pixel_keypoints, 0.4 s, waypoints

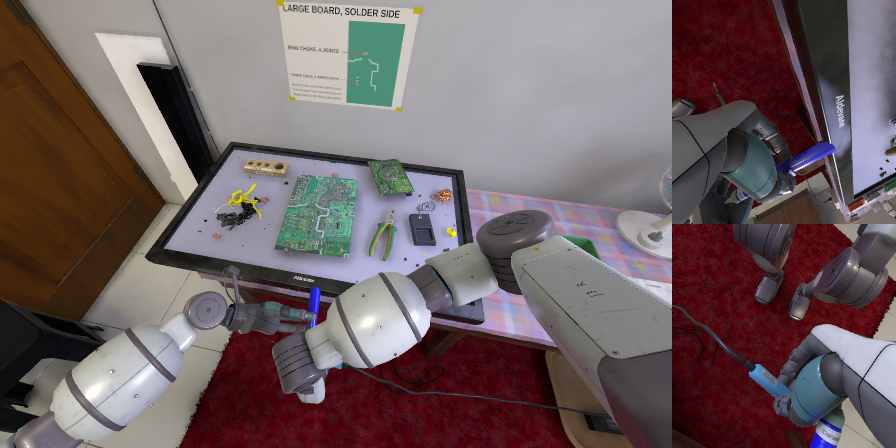R -42 368 719, 9 -2 100, -11 99 3, 13, tips 19 41 153, 28 74 154, 6 75 155. L -70 247 699, 100 2 -2, -1 -58 -82, 19, tips 20 -39 153, 30 -79 155, 5 -77 155. Base. Head 0 52. Camera 1315, 0 -62 -78

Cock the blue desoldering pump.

R477721532484678527484688526t505529489i501482493m501490496 L427631505472631521472636503t500485496i500509498m500506498 B500500500
